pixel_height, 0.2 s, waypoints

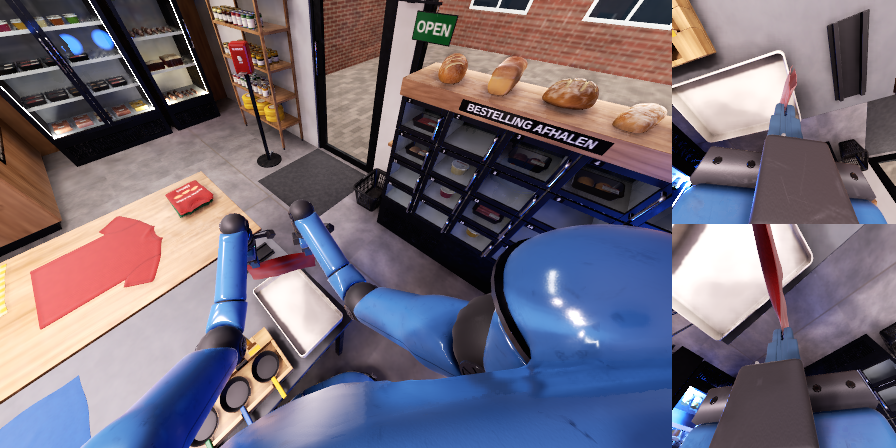R -109 730 471, 0 100 0, -28 0 96, 2. L -299 730 416, 0 100 1, -28 -1 96, 2. Base. Camera 938, 0 77 64, 100 0 0

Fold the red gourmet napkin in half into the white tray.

R307251207500500499498 L254263207500500500499 B500498498
